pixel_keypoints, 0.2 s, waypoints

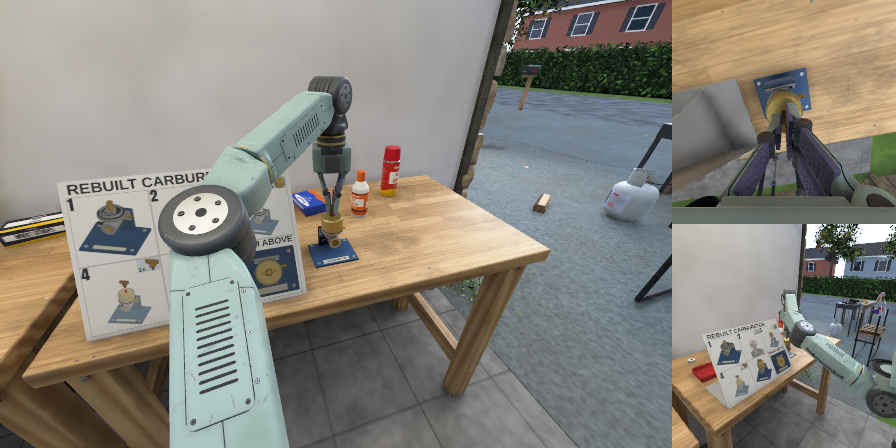R -10 -48 654, 0 85 52, 100 -4 7, 4. Base. Head -21 31. Camera 451, 0 -85 -52

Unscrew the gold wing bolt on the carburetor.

R494398499492470495498468504 B500500500
